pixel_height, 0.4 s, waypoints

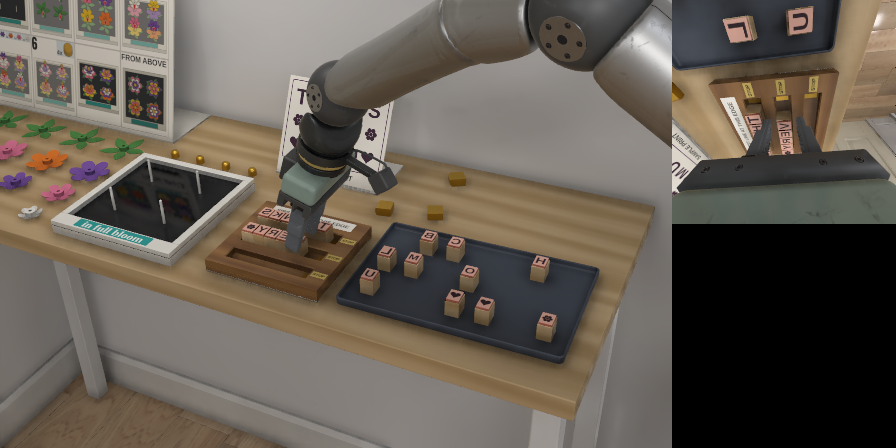R -72 657 991, -26 96 13, -46 0 -89, 35. Base. Camera 705, -2 55 84, 100 4 0

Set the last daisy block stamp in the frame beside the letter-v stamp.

R346228075500499500500 B500500500
